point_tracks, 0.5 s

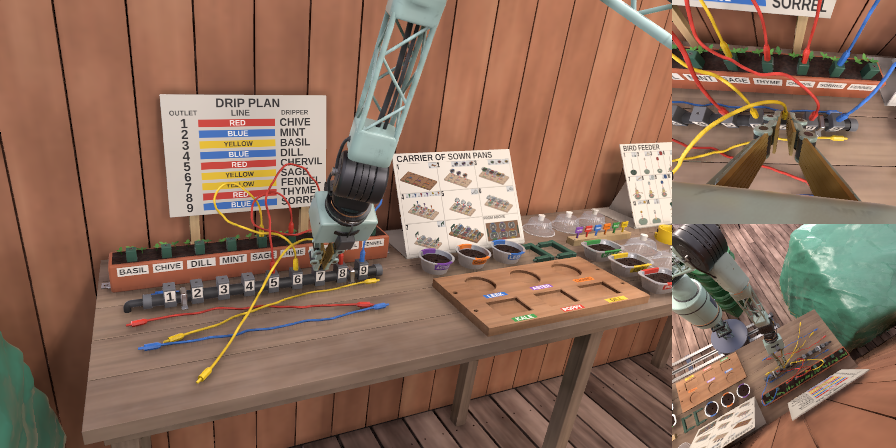R -35 87 1153, -23 51 83, 96 -4 29, 11. Base. Camera 602, 6 -92 -38
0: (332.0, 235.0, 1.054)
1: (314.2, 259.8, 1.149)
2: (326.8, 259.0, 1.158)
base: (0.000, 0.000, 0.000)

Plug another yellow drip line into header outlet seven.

0: (331.7, 234.7, 1.053)
1: (311.6, 259.8, 1.146)
2: (329.3, 258.6, 1.159)
